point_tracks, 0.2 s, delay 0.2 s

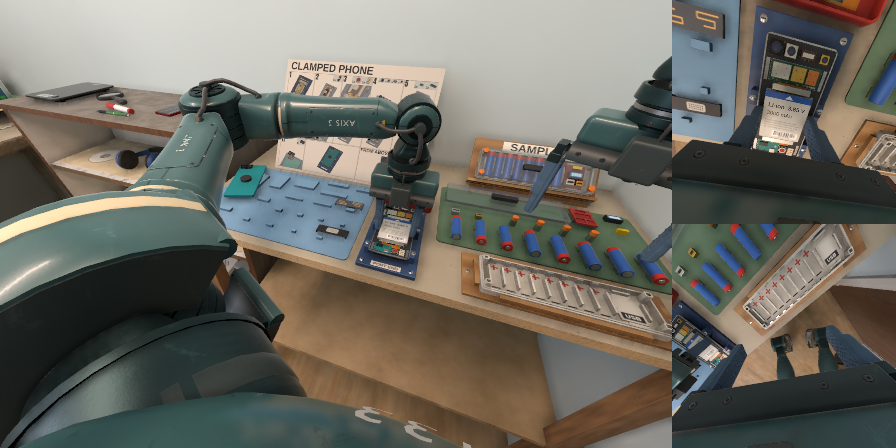R 309 0 319, 0 77 64, 67 48 -57, 110. L 120 4 521, 0 76 65, 94 22 -26, 57. Base. Head 48 40. Camera 380, 0 -77 -64
0: (667.4, 123.7, 0.241)
1: (528.8, 199.9, 0.356)
2: (659.9, 251.2, 0.282)
10: (405.2, 171.4, 0.443)
11: (414.4, 229.2, 0.510)
12: (376.0, 220.7, 0.531)
base: (0.000, 0.000, 0.000)
head: (0.839, 0.699)

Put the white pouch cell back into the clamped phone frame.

0: (667.5, 123.7, 0.241)
1: (528.9, 199.9, 0.355)
2: (660.0, 251.3, 0.281)
10: (404.4, 176.3, 0.449)
11: (412.0, 232.4, 0.517)
12: (377.2, 224.5, 0.536)
